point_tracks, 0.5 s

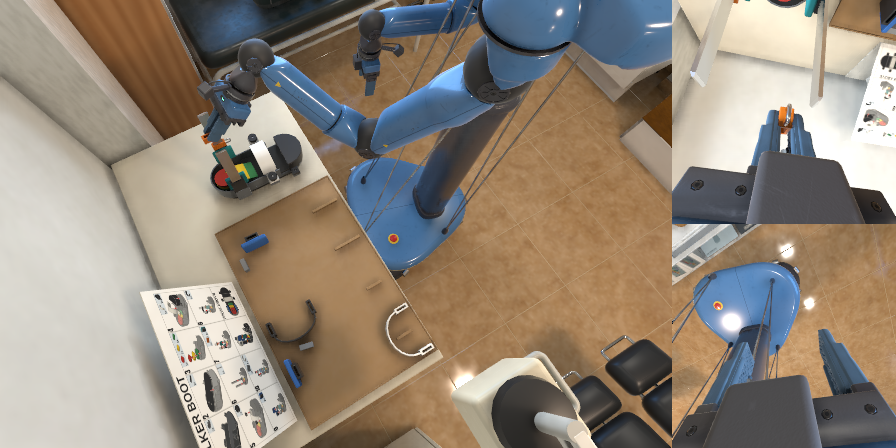R 99 -463 1247, 1 34 94, -21 -92 33, 72. L -300 -221 931, -59 57 56, 50 81 -30, 13. Base. Camera 1121, -1 -34 -94
0: (368.1, 53.0, 1.134)
1: (368.7, 92.3, 1.232)
2: (362.2, 69.8, 1.263)
10: (233.5, 94.8, 0.864)
11: (214.2, 137.3, 0.926)
12: (208.8, 127.3, 0.936)
base: (0.000, 0.000, 0.000)

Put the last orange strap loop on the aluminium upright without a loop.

0: (367.6, 52.8, 1.135)
1: (368.4, 92.1, 1.233)
2: (361.8, 69.6, 1.264)
10: (232.8, 94.2, 0.865)
11: (212.7, 134.9, 0.930)
12: (209.4, 128.8, 0.936)
base: (-0.009, 0.028, -0.028)
